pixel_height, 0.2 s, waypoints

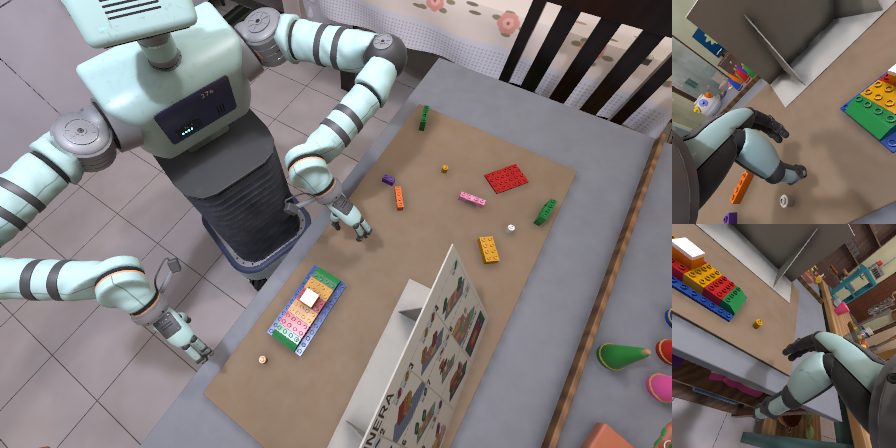R -334 729 104, 0 100 0, 63 0 -78, 76, tips 12 -5 104, 17 84 105, 3 84 105. L -15 734 339, -1 100 -5, -88 1 47, 45, tips 13 -12 104, 17 -69 105, 4 -71 105. Base. Camera 819, -5 90 44, 100 6 0

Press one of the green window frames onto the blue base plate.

R196336090500500500501t500500500i500500500m500500500 L359213082501496500500t500502500i500501500m500502500 B500500500
